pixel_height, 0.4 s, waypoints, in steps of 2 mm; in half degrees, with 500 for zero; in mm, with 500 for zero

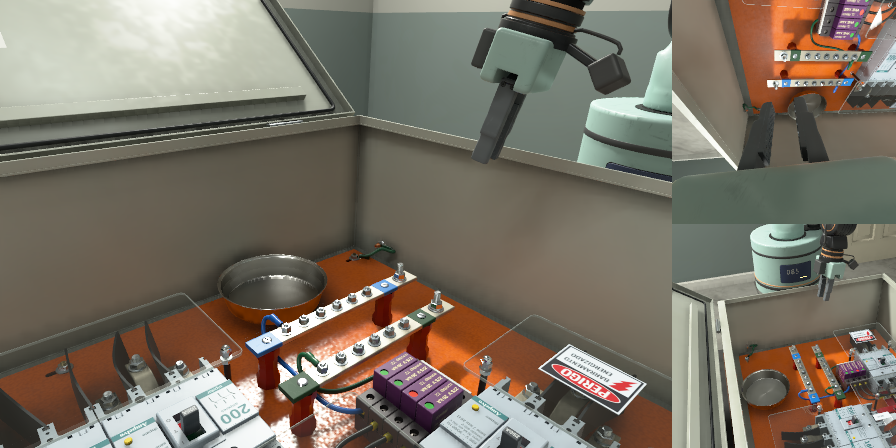R 156 128 470, -22 97 9, -58 -5 -81, 21. Camera 1005, 1 39 92, 100 -2 0

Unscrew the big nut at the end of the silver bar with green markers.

R435273372488516476500
